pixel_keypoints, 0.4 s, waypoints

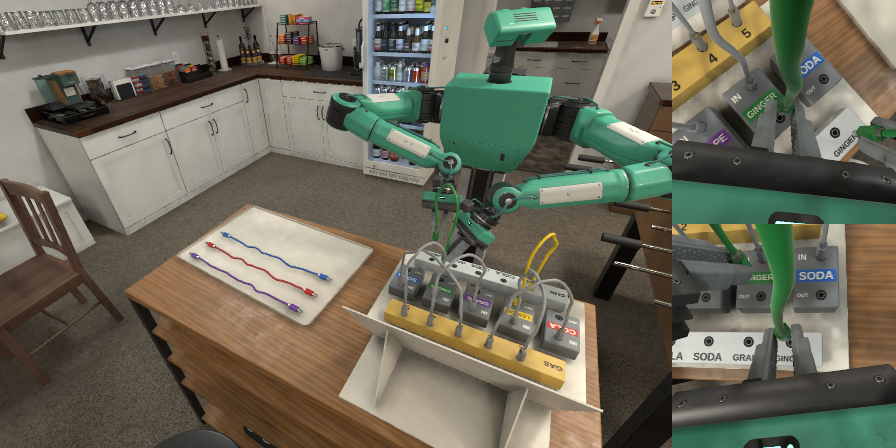R 301 29 1023, -17 98 -1, -94 -16 31, 16. L 311 86 943, -56 74 37, -18 -55 82, 16. Base. Camera 775, -5 -82 -57

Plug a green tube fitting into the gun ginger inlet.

R604472524600530526593528521 L638516527607558519610565533 B500500500
